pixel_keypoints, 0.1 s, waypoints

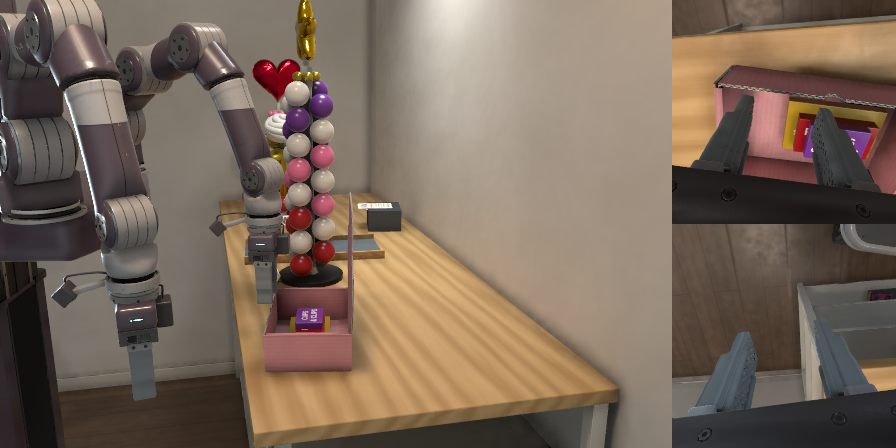R -264 213 896, 2 96 26, -30 -25 92, 50. L -131 130 1252, 2 97 23, 6 -23 97, 50. Base. Camera 572, -1 -97 -25

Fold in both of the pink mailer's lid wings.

R389562565397693569392661565 L447478594453557585449569589 B500499499
